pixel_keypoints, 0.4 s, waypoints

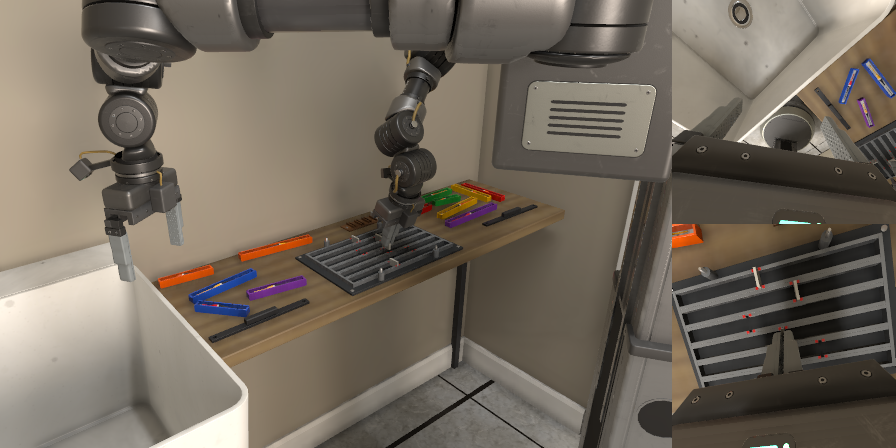R 121 36 1290, -20 74 64, 80 -26 55, 3. L -274 45 828, 2 91 41, 33 -39 86, 110. Base. Camera 597, -2 -91 -41

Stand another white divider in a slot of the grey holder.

R564467502548527503553524500 L305430500 B500500500
